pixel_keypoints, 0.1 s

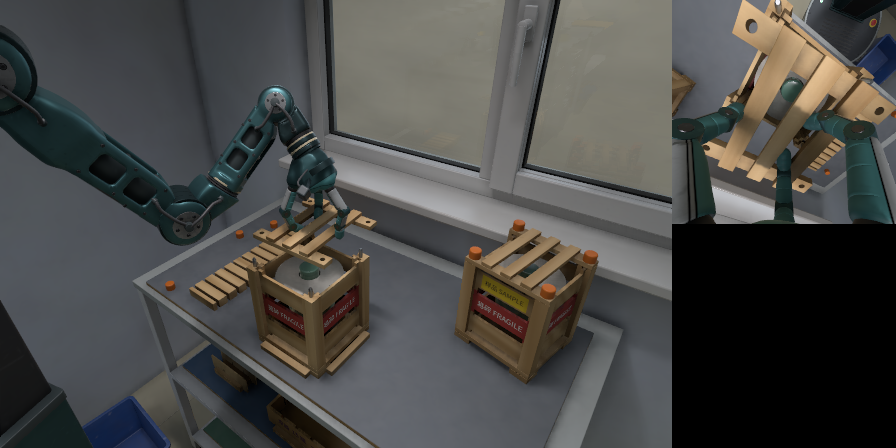R -41 0 905, 4 85 53, -81 -29 51, 65, tips 0 -57 151, 28 16 149, -28 16 149. Base. Camera 775, -4 -85 -53

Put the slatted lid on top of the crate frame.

R468440487486528491460511485t500543489i493477494m505477495 B500500500
